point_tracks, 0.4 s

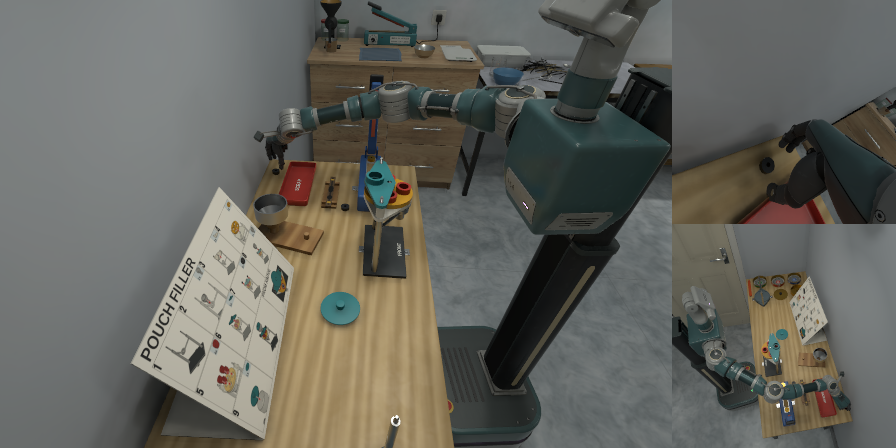R -212 -225 1300, -4 71 70, -53 -61 59, 55, tips 15 12 124, 24 81 126, 7 82 126, -10 40 66, -22 39 60. Base. Camera 734, 0 -76 -65
0: (272.9, 130.0, 1.216)
1: (280.2, 165.3, 1.278)
2: (271.2, 154.8, 1.322)
3: (0.015, 0.012, 0.124)
4: (0.024, 0.081, 0.126)
5: (0.007, 0.082, 0.126)
6: (-0.010, 0.040, 0.066)
7: (-0.022, 0.039, 0.060)
base: (0.000, 0.000, 0.000)

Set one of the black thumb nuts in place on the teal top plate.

0: (272.3, 135.3, 1.230)
1: (278.9, 169.1, 1.295)
2: (271.3, 160.2, 1.333)
3: (0.015, 0.017, 0.124)
4: (0.024, 0.075, 0.126)
5: (0.007, 0.075, 0.126)
6: (-0.010, 0.040, 0.065)
7: (-0.021, 0.039, 0.060)
